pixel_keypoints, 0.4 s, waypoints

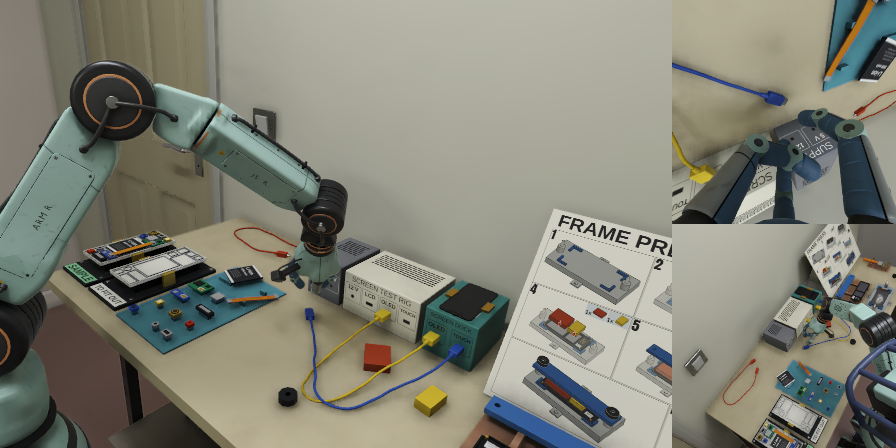R -49 136 962, -12 65 75, -11 -76 64, 38, tips 0 28 103, 24 13 147, -23 13 146. Base. Camera 565, 6 -93 -37

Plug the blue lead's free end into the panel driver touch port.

R479593528475656526473620525t500500500i500500500m499500500 B500500500
